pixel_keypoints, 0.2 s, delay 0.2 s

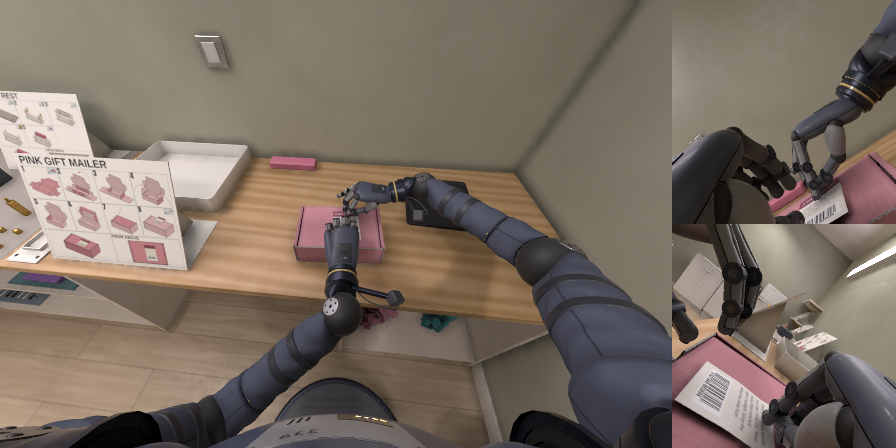R 37 -30 675, -58 52 62, -81 -39 -43, 0, tips 14 49 117, 26 49 125, 3 47 125, -12 47 121, -28 90 109. L 32 28 576, 2 -15 99, -2 99 15, 19, tips 15 -30 124, 21 -63 125, 4 -64 125, -13 -64 121, -28 -66 109. Base. Head 0 49. Camera 1374, 0 -66 -75

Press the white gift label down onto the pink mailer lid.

R537450514514489512509485513t494492503i500500500m500500501l500500500 L513522516512520511513503517t500495500i500505500m500504500r500504500l500505500 B500500500
